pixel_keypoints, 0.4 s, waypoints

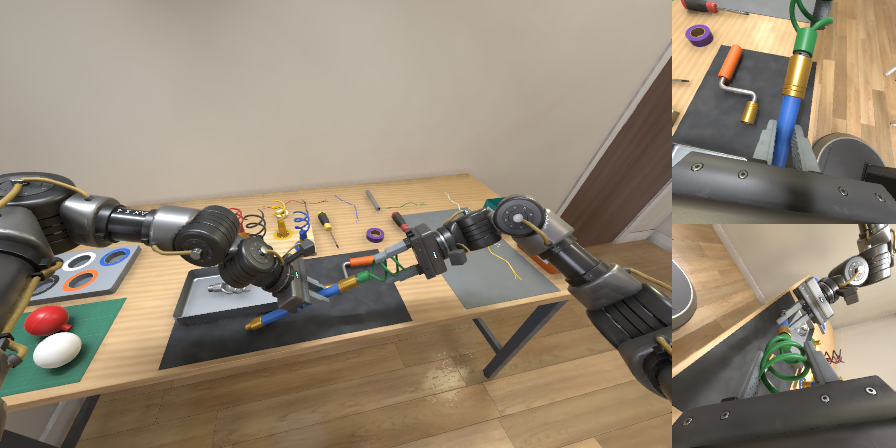R 110 100 548, -89 42 15, -45 -81 -37, 55. L -33 167 574, 61 47 64, 21 68 -70, 21. Base. Camera 581, 0 -79 -61

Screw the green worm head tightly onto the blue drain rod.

R599531500552577533543551465 L447580498485613506484597489 B500500500
